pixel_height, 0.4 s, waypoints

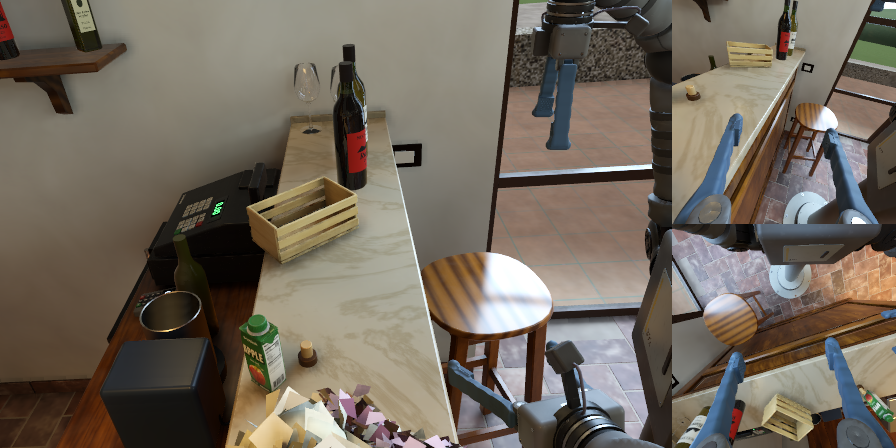R 328 332 792, 0 100 0, -17 0 -99, 124. L 187 529 471, -19 34 92, 98 1 20, 124. Camera 603, -4 53 85, 100 7 0

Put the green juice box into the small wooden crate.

R544126268501492501500
